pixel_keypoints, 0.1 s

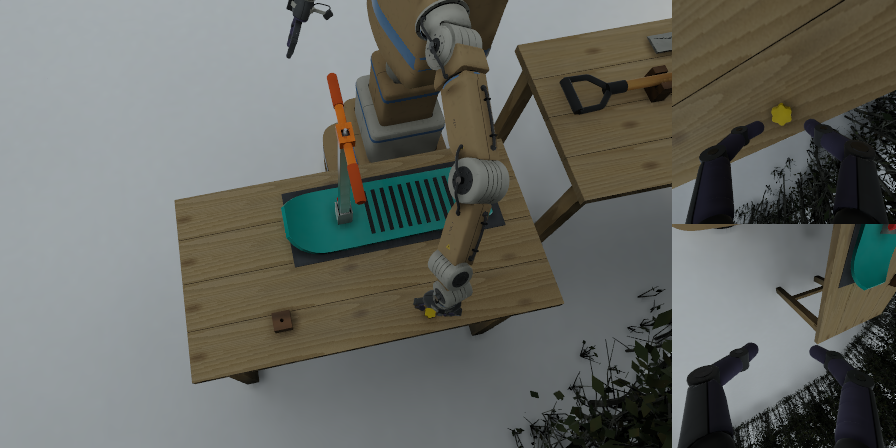R -134 -510 1435, -34 72 61, 5 66 -75, 60, tips 0 -38 146, 0 38 147. L 264 232 1333, 1 36 93, 97 22 -9, 46, tips 0 32 146, 0 -31 147. Base. Camera 1379, -1 -37 -93

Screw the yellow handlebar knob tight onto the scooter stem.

R466176500453227502453246498t500500500i500500500 L602614518604633517583626516t500497500i500505500 B500500500
